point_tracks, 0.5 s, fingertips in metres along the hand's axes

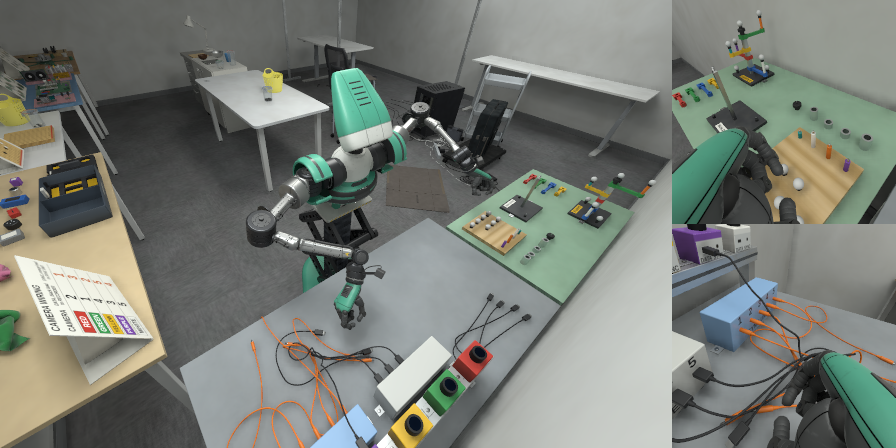R 66 326 908, 30 90 33, -74 44 -51, 4, tips 17 32 107, 18 60 108, 6 43 74, -10 40 66, -21 40 59. L 673 -127 1285, 9 97 25, -98 13 -17, 14, tips 17 -27 107, 17 -68 108, 6 -43 74, -10 -40 66, -21 -39 59. Base. Camera 1748, 2 -74 -68
0: (344.8, 293.5, 0.869)
1: (358.0, 321.3, 0.914)
2: (352.8, 325.9, 0.902)
3 thumb: (0.017, 0.032, 0.107)
4 index: (0.018, 0.060, 0.108)
5 middle: (0.006, 0.043, 0.074)
6 ring: (-0.010, 0.040, 0.066)
7 little: (-0.021, 0.040, 0.059)
10: (482.7, 168.8, 1.255)
11: (478.4, 195.7, 1.282)
12: (484.9, 194.9, 1.288)
13 thumb: (0.017, -0.027, 0.107)
14 index: (0.017, -0.068, 0.108)
15 middle: (0.006, -0.043, 0.074)
16 ring: (-0.010, -0.040, 0.066)
17 little: (-0.021, -0.039, 0.059)
base: (0.000, 0.000, 0.000)

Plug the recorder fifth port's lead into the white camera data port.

0: (345.9, 305.0, 0.919)
1: (358.5, 331.1, 0.962)
2: (354.4, 334.9, 0.952)
3 thumb: (0.017, 0.035, 0.106)
4 index: (0.018, 0.058, 0.107)
5 middle: (0.006, 0.043, 0.075)
6 ring: (-0.010, 0.041, 0.066)
10: (482.7, 168.8, 1.255)
11: (478.5, 195.7, 1.282)
12: (484.9, 194.8, 1.288)
